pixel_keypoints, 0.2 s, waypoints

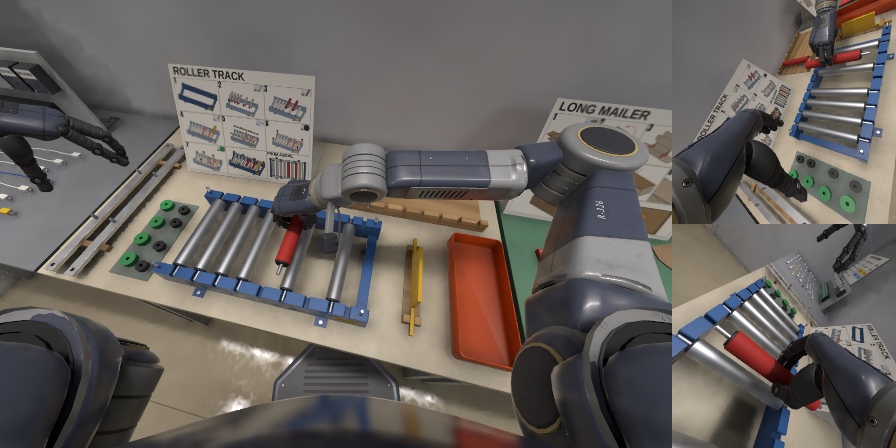R -89 -1 524, -7 40 91, -97 -23 2, 25, tips 15 27 124, 24 67 125, 6 67 125, -10 43 56, -22 42 51. L -448 -93 418, 0 56 83, -82 48 -32, 96, tips 15 12 123, 21 -106 124, 4 -106 125, -13 -107 122, -28 -104 102. Base. Head 0 56. Camera 559, 0 -56 -83

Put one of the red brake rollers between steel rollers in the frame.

R433475505449513505436509504t505540481i497479492m499481491r500499500l500500500 L171323499 B500500500 E500500
